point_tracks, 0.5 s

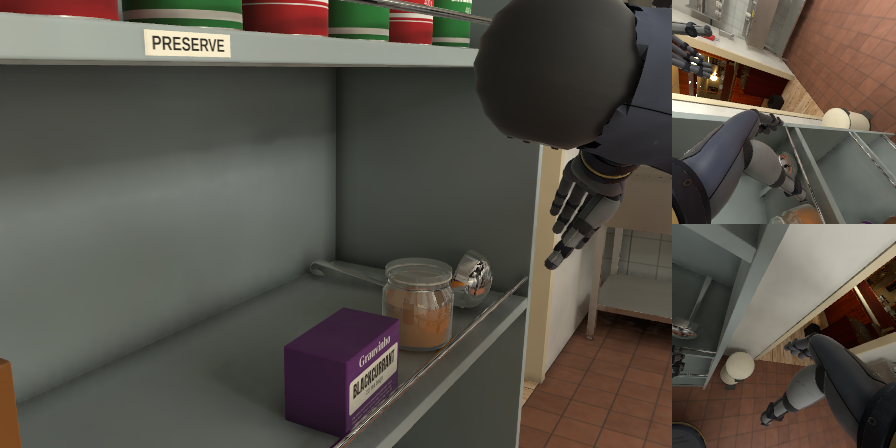R 429 -144 923, 0 97 24, -53 -20 82, 96, tips 15 -12 123, 21 106 124, 4 106 125, -13 107 122, -28 104 102. L 291 32 796, -39 80 45, -55 20 -81, 96, tips 15 13 123, 21 -106 124, 4 -106 125, -12 -107 122, -28 -104 103. Camera 339, 0 -97 -24
0: (637.2, 39.8, 0.895)
1: (665.6, 128.0, 0.876)
2: (593.2, 122.1, 0.971)
3: (0.015, -0.012, 0.123)
4: (0.021, 0.106, 0.124)
5: (0.004, 0.106, 0.125)
6: (-0.013, 0.107, 0.122)
7: (-0.028, 0.104, 0.102)
10: (620.6, 168.0, 0.742)
11: (552.4, 259.2, 0.749)
12: (575.2, 238.0, 0.843)
13: (0.015, 0.013, 0.123)
14: (0.021, -0.106, 0.124)
15: (0.004, -0.106, 0.125)
16: (-0.012, -0.107, 0.122)
17: (-0.028, -0.104, 0.103)

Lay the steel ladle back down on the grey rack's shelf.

done
